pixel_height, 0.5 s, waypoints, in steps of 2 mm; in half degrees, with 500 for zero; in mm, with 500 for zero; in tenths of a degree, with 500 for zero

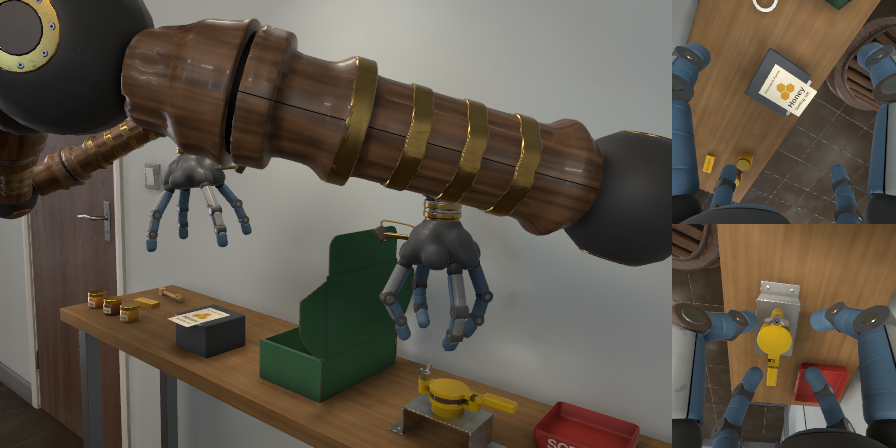R 171 292 846, 0 100 0, 98 0 21, 85, tips 0 -53 179, 53 0 179, 0 52 179, -53 0 179. L -292 208 1177, 12 99 -2, 59 -9 -81, 195, tips 0 110 179, 110 0 179, 0 -110 179, -110 0 179. Base. Camera 1317, 0 15 99, 100 -3 0

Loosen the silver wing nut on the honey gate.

R434331510500513500499t500500500i500500500m500500500r500500500 L200235554 B500500500
